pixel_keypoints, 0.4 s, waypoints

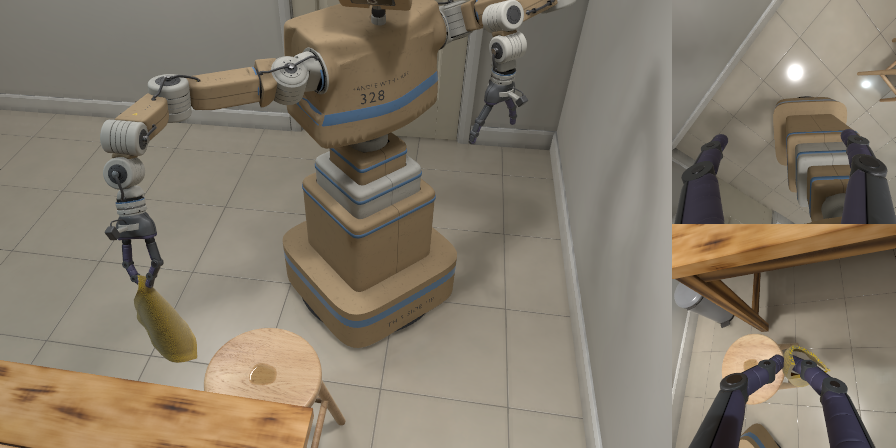R -407 121 1274, 13 97 20, -94 5 35, 0, tips 0 -7 147, 0 10 148. L 421 -254 1591, 3 73 68, -83 40 -39, 126, tips 0 75 146, 0 -74 147. Camera 1701, -4 -74 -67

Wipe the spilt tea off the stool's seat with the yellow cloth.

R301508515316585521309585520t500518491i500475487 L662298500635371500674344500
